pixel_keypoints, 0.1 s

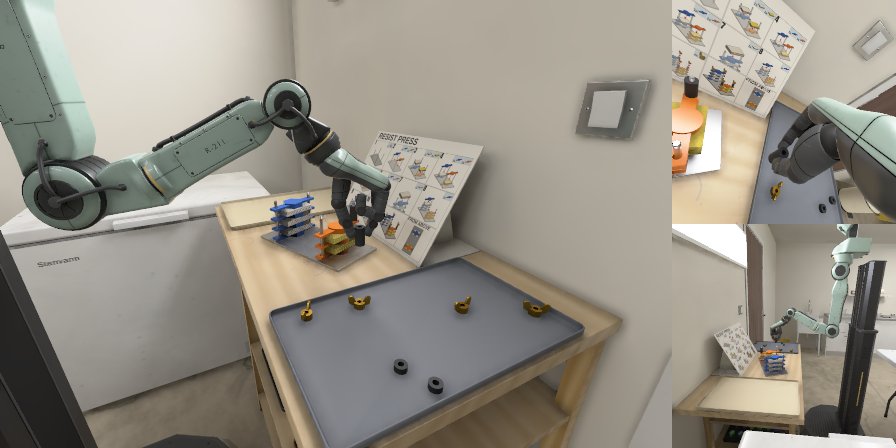R 48 9 617, 3 93 37, 98 -9 15, 5, tips 19 38 148, 22 71 150, 8 53 79, -13 50 70. Base. Camera 373, -2 -93 -37

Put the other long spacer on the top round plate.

R505388558501477555510476554t501507498i501494498m500500500r500500500 B500500500
